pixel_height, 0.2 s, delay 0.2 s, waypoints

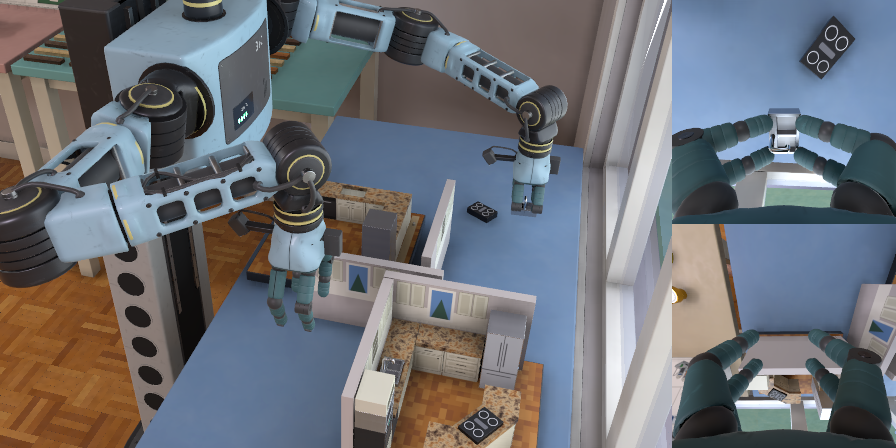R -47 667 745, 0 100 0, 27 0 96, 50, tips 19 -33 131, 19 33 131, -19 33 131, -19 -33 131. L 360 839 1200, 0 100 0, 21 0 98, 19, tips 19 17 108, 19 -17 108, -19 -17 108, -19 18 108. Base. Camera 894, 0 59 81, 100 0 0

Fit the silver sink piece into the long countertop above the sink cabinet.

R302301227500500499501t500500500r500500500 L524201075501500501485t500496498i500507496m500508496r500493496 B500500500
